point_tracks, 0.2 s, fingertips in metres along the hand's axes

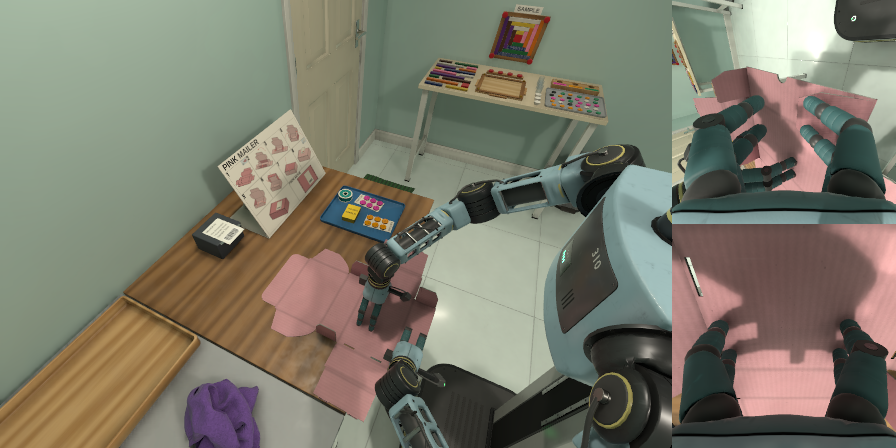R 113 242 961, -1 68 73, -45 65 -61, 112, tips 19 -66 131, 19 66 131, -19 66 131, -19 -65 131. L 195 318 849, 33 -2 94, -31 94 13, 40, tips 18 28 131, 19 -28 131, -19 -28 131, -19 27 131. Base. Camera 1636, 0 -69 -72
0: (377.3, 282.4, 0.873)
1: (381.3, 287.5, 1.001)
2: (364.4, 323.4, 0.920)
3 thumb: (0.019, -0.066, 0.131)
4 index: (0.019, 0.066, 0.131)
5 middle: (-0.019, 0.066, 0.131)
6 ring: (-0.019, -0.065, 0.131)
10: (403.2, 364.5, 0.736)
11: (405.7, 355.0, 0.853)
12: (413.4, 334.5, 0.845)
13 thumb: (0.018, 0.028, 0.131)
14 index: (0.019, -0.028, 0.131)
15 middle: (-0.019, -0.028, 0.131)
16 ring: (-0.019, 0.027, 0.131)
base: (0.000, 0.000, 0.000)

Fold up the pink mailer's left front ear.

0: (376.7, 284.9, 0.879)
1: (380.9, 290.2, 1.004)
2: (365.2, 323.4, 0.932)
3 thumb: (0.019, -0.063, 0.132)
4 index: (0.019, 0.060, 0.133)
5 middle: (-0.019, 0.060, 0.134)
6 ring: (-0.019, -0.062, 0.132)
10: (402.8, 364.6, 0.738)
11: (405.2, 355.4, 0.855)
12: (413.0, 334.5, 0.847)
13 thumb: (0.018, 0.029, 0.131)
16 ring: (-0.019, 0.027, 0.130)
